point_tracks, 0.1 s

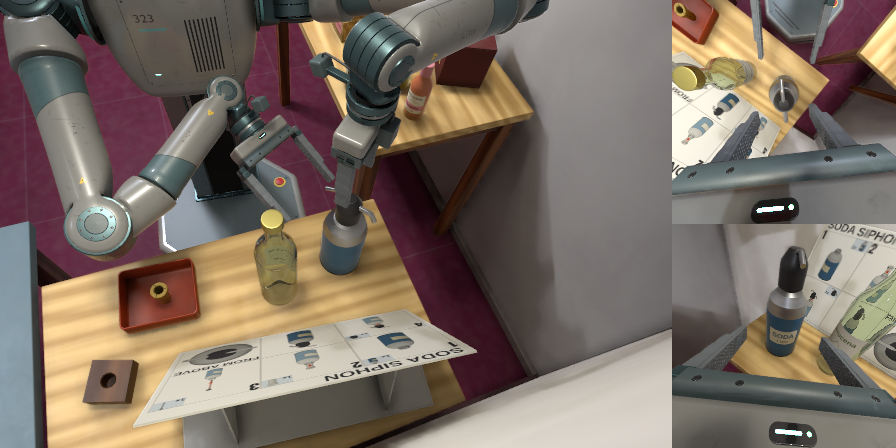R -61 -59 912, 64 75 17, -64 64 -42, 128. L 33 -77 739, -8 49 87, 46 -76 46, 86. Base. Camera 922, 8 -49 -87
0: (268.3, 150.7, 0.891)
1: (328.9, 174.2, 0.942)
2: (281.7, 217.4, 0.881)
10: (363.6, 130.7, 0.634)
11: (367.3, 156.5, 0.763)
12: (340.1, 200.7, 0.714)
base: (0.000, 0.000, 0.000)

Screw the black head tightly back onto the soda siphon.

0: (266.2, 147.6, 0.890)
1: (326.8, 171.5, 0.941)
2: (279.2, 214.4, 0.880)
10: (364.1, 128.5, 0.628)
11: (367.8, 154.8, 0.758)
12: (340.4, 199.3, 0.708)
